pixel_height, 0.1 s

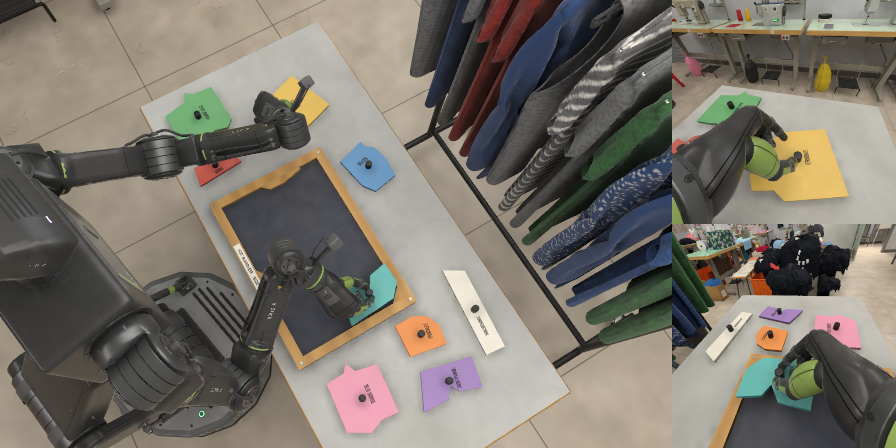R 68 1267 264, 59 77 26, 39 1 -92, 4, tips 15 32 125, 16 58 126, 7 45 65, -10 42 58, -22 41 53. L -130 1274 736, 25 84 49, 89 0 -46, 17, tips 15 -24 124, 15 -69 126, 6 -43 74, -10 -40 66, -22 -39 60. Base. Camera 1336, 0 95 32, 100 0 0

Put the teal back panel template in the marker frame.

R366294057500501500496t500508498i501492498m500500500r500500500l500500500 L282103062500500500499t500500500i500500500m500500500r500500499l500500499 B500500500
